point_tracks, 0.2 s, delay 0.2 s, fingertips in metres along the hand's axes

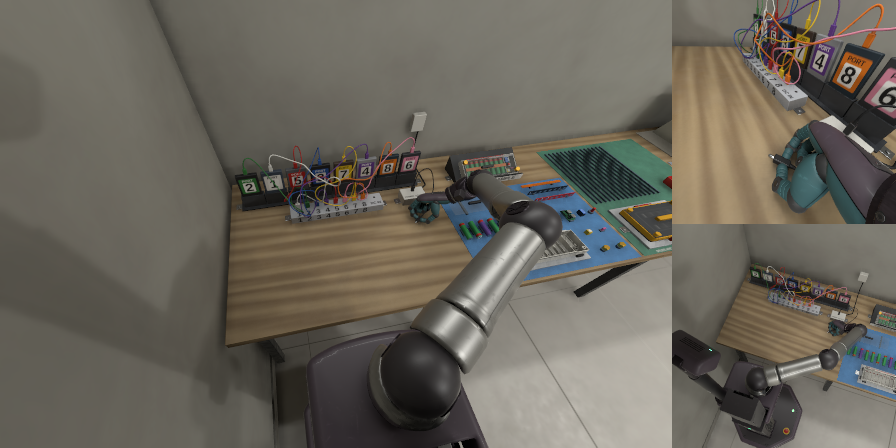R 293 -11 968, -28 83 49, -78 -49 38, 1, tips 19 35 107, 19 56 107, 7 45 62, -10 42 56, -22 42 51. Base. Camera 765, 0 -61 -79
0: (431.9, 190.4, 0.909)
1: (419.1, 221.3, 0.964)
2: (414.0, 218.5, 0.971)
3 thumb: (0.019, 0.035, 0.107)
4 index: (0.019, 0.056, 0.107)
5 middle: (0.007, 0.045, 0.062)
6 ring: (-0.010, 0.042, 0.056)
7 little: (-0.022, 0.042, 0.051)
base: (0.000, 0.000, 0.000)

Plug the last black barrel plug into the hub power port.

0: (429.4, 188.3, 0.876)
1: (419.0, 217.7, 0.950)
2: (413.6, 215.3, 0.956)
3 thumb: (0.019, 0.045, 0.101)
4 index: (0.021, 0.046, 0.102)
6 ring: (-0.010, 0.044, 0.055)
7 little: (-0.021, 0.042, 0.051)
